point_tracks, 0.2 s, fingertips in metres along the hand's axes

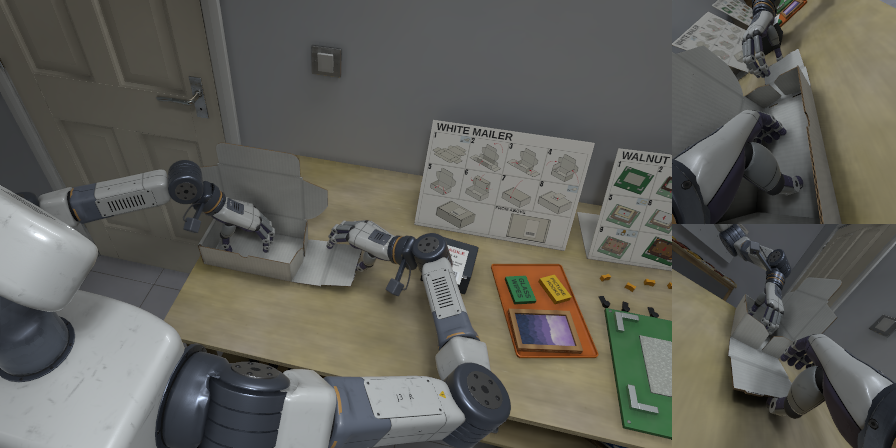R 19 70 1121, -47 36 80, -70 -71 -9, 60, tips 15 10 124, 21 84 126, 4 85 125, -12 85 122, -27 87 109. L -206 54 1153, -2 70 72, -100 6 -8, 70, tips 15 -4 124, 21 -89 125, 4 -89 125, -13 -90 122, -28 -92 108. Base. Camera 894, 2 -69 -72
0: (371.3, 235.9, 1.025)
1: (355.5, 266.5, 1.125)
2: (330.9, 241.7, 1.118)
3 thumb: (0.015, 0.010, 0.124)
4 index: (0.021, 0.084, 0.126)
5 middle: (0.004, 0.085, 0.125)
6 ring: (-0.012, 0.085, 0.122)
7 little: (-0.027, 0.087, 0.109)
10: (240.2, 209.4, 1.067)
11: (226.9, 247.5, 1.150)
12: (265.8, 245.2, 1.157)
13 thumb: (0.015, -0.004, 0.124)
14 index: (0.021, -0.089, 0.125)
15 middle: (0.004, -0.089, 0.125)
16 ring: (-0.013, -0.090, 0.122)
17 little: (-0.028, -0.092, 0.108)
base: (0.000, 0.000, 0.000)

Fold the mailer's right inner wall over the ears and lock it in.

0: (371.4, 236.2, 1.026)
1: (355.6, 266.9, 1.126)
2: (330.7, 241.6, 1.118)
3 thumb: (0.015, 0.009, 0.124)
4 index: (0.021, 0.085, 0.125)
10: (240.9, 214.3, 1.078)
11: (227.9, 251.5, 1.161)
12: (266.3, 249.2, 1.168)
13 thumb: (0.015, -0.005, 0.124)
